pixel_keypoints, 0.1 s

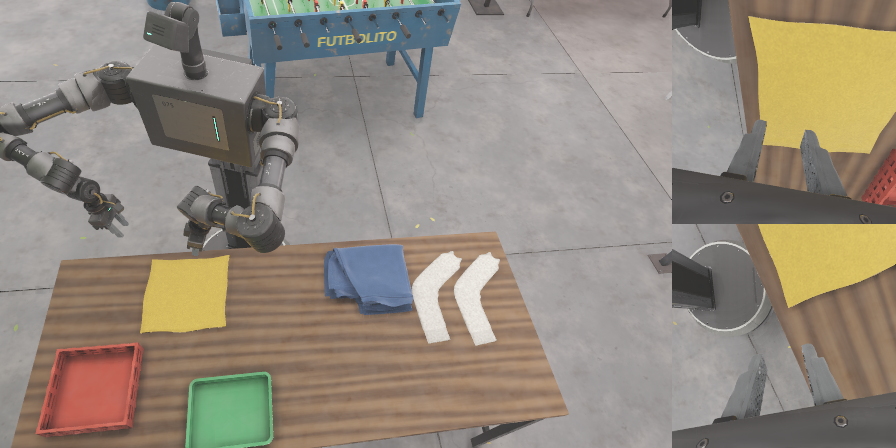R -728 16 1456, 17 58 80, -7 81 -58, 37. L -466 77 1439, -32 53 79, -7 81 -58, 36. Base. Camera 2239, 8 -57 -82

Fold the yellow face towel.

R265473500289495500283516500 L364505500 B508500550
